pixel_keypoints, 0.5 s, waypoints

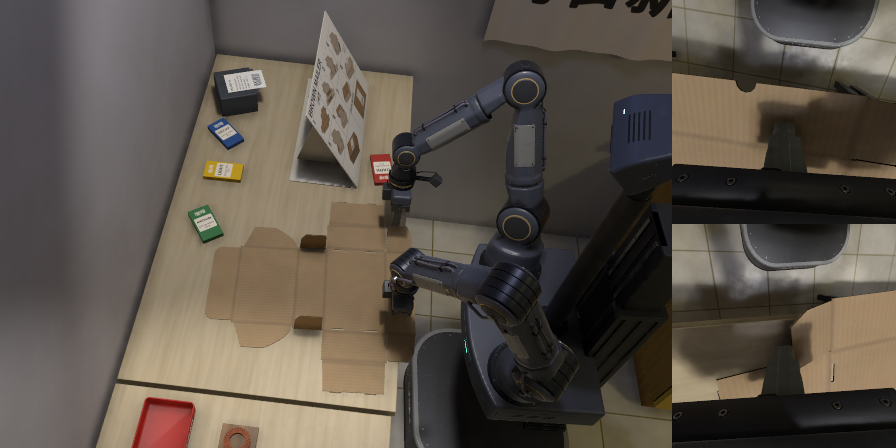R 159 -8 1795, -6 77 64, -2 64 -77, 0. L 150 200 1676, -5 47 88, -3 88 -47, 0. Base. Camera 1485, 6 -58 -81

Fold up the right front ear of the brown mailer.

R565454478559510475560519470 L566591502559625502559613502 B500500500
